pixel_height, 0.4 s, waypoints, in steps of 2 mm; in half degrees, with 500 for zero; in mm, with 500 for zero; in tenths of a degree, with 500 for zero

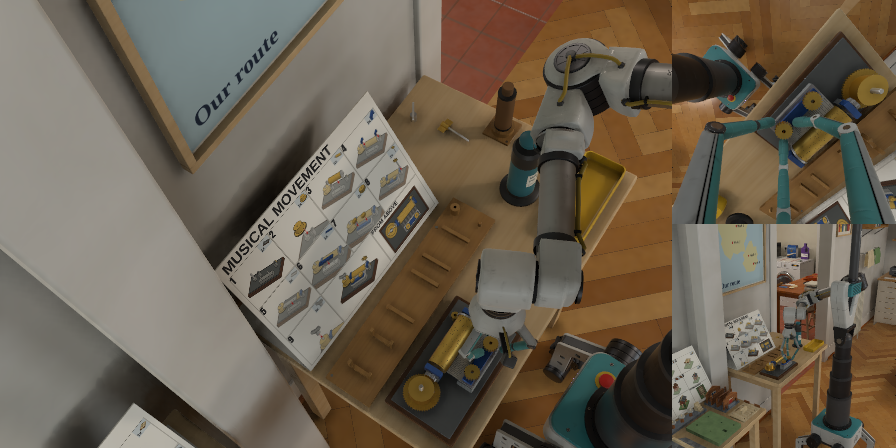R 119 1262 404, 0 100 0, -91 0 41, 31, tips 0 -22 199, 19 11 199, -19 10 199. Base. Camera 2134, -10 88 46, 99 12 0

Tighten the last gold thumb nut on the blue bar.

R489342437500378500503t500499500i501501500m499501500 B500500500
